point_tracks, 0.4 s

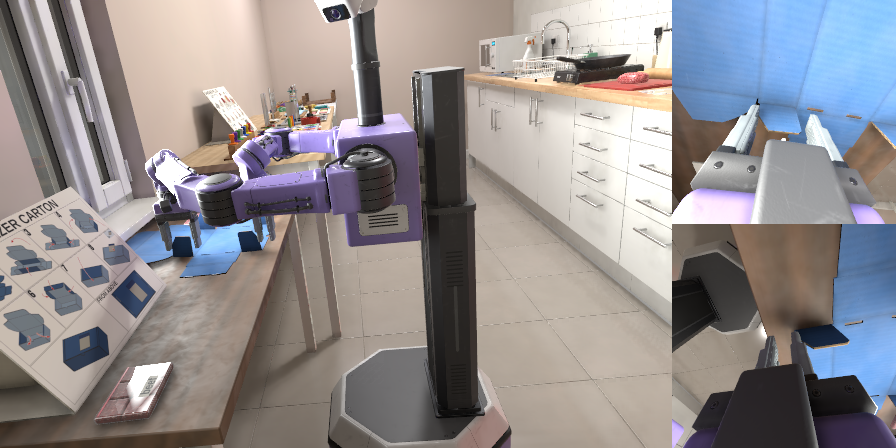R -185 31 1224, 13 93 33, -99 11 8, 22. L -409 53 1235, 11 94 33, 99 -9 -7, 68. Base. Camera 453, -12 -94 -33
0: (257.2, 191.5, 1.185)
1: (273.1, 233.9, 1.223)
2: (257.8, 235.5, 1.226)
10: (172.4, 200.1, 1.196)
11: (198.4, 241.3, 1.232)
12: (166.5, 244.2, 1.238)
base: (0.000, 0.000, 0.000)

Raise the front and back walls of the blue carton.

0: (252.3, 188.2, 1.182)
1: (268.2, 230.9, 1.221)
2: (252.3, 232.4, 1.224)
10: (175.5, 196.1, 1.192)
11: (201.5, 237.5, 1.229)
12: (170.1, 240.4, 1.235)
